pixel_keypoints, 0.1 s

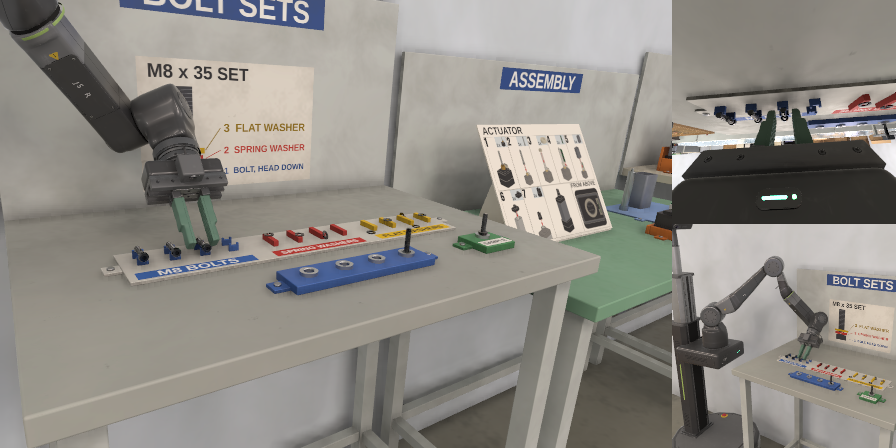R -191 19 699, 35 86 -36, 83 -11 55, 22. Base. Camera 1116, 6 -96 -29

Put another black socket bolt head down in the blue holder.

R346414499359519509373517492
